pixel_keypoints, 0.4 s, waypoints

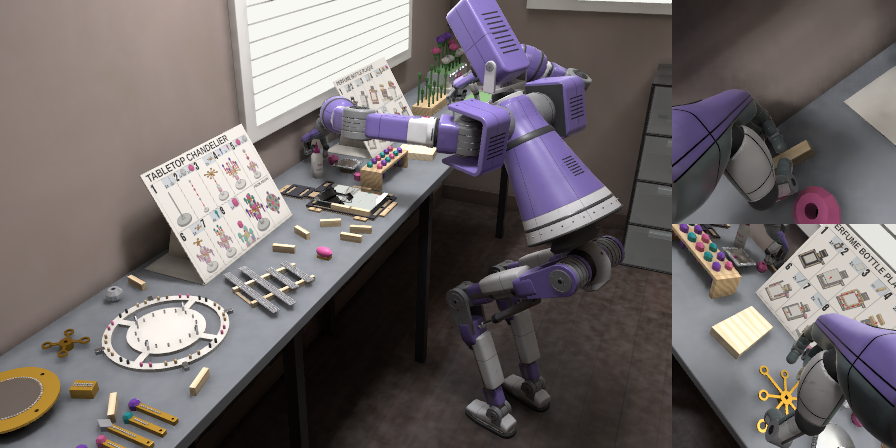R 450 -413 2308, 3 89 45, -100 -2 9, 39, tips 15 10 116, 15 84 117, 6 43 74, -10 40 66. L -64 -230 2291, 11 87 49, 82 20 -54, 1, tips 18 -34 106, 19 -57 108, 6 -43 68, -10 -40 60. Base. Camera 827, -3 -89 -45

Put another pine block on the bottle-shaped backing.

R627275500635326499615326500t500500500i500500499m500500500r500500500 L476348490481396491480396489t500497498i500504498m500500497r500499498 B500500500
